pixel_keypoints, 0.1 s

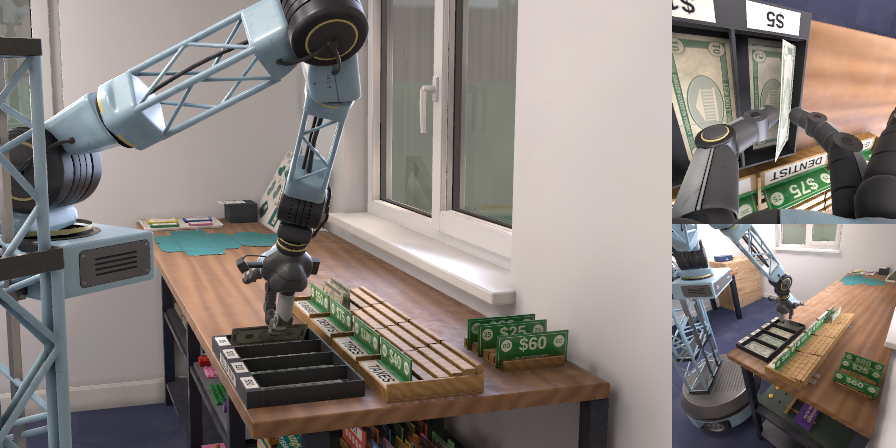R -127 194 1838, -23 84 50, -27 -54 79, 11, tips 0 -18 176, 30 125 157, 0 16 178, -30 125 157. Base. Camera 539, 0 -99 -15

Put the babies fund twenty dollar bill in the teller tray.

R448546492440629490437613493t500498500i500500501m500501500
